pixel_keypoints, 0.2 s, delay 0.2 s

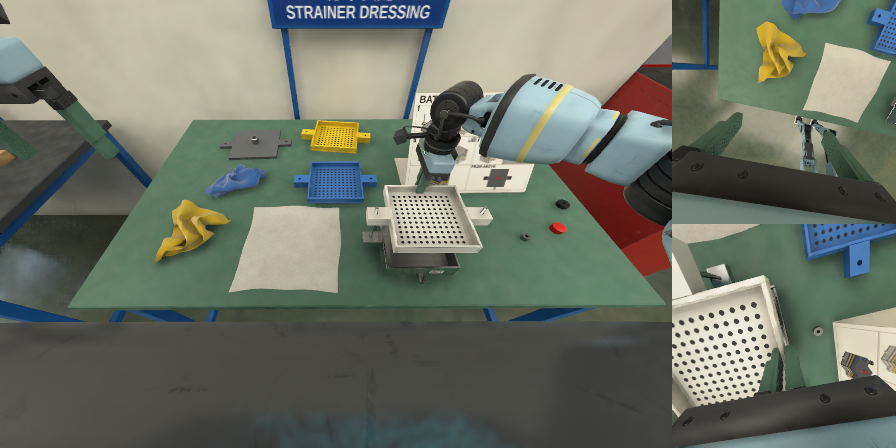R 219 -97 585, -2 59 81, 0 -81 59, 6. L -387 -108 319, 0 58 81, 100 0 0, 110. Base. Head 0 54. Camera 573, 0 -58 -81

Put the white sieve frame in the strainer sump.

R599387511582450512581442504 L124231499 B500500500 E500500
